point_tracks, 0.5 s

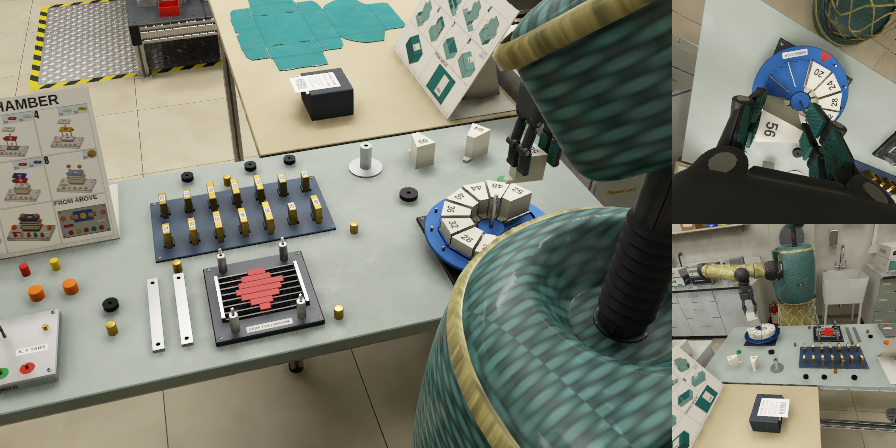R 351 -120 1214, 1 77 64, -91 27 -31, 52. Base. Camera 899, -1 -77 -64
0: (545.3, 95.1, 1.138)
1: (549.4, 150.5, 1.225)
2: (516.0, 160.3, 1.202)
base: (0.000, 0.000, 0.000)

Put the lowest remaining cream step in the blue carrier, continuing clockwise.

0: (548.5, 120.7, 1.170)
1: (552.1, 175.0, 1.252)
2: (521.0, 180.7, 1.240)
